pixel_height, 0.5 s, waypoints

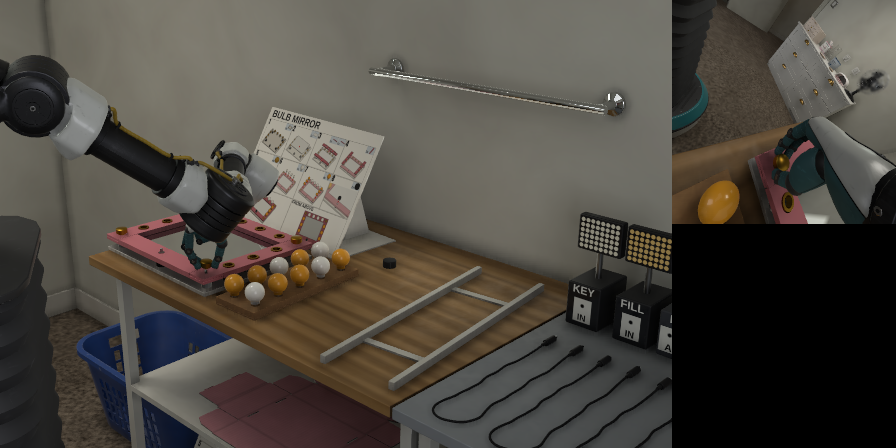R -274 709 1761, -5 99 13, -99 -7 12, 19, tips 14 28 125, 24 60 125, 6 62 125, -11 43 56, -22 42 51. Base. Camera 779, 0 34 94, 100 1 0

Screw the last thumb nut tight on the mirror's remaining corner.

R204264062497500500485t499509498i500498500m500493497r500500500l501499501 B500500500
